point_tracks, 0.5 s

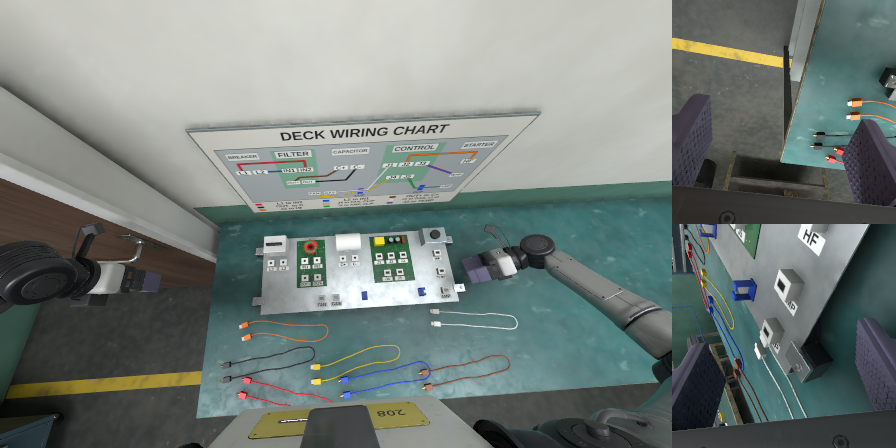R 413 141 691, -83 38 40, 37 -16 91, 94. L -459 134 500, 0 36 93, 100 -6 2, 94. Base. Head -4 69. Camera 767, 0 -36 -93
0: (514.4, 256.7, 0.643)
1: (472.7, 275.8, 0.639)
2: (466.3, 263.1, 0.743)
10: (69.5, 275.8, 0.388)
11: (154.9, 281.8, 0.502)
12: (102.8, 285.1, 0.499)
base: (0.000, 0.000, 0.000)
head: (-0.063, 1.201)

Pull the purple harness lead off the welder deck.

0: (510.8, 265.6, 0.654)
1: (469.2, 270.5, 0.638)
2: (462.7, 274.4, 0.739)
10: (69.4, 275.8, 0.388)
11: (154.8, 281.8, 0.502)
12: (102.6, 285.2, 0.499)
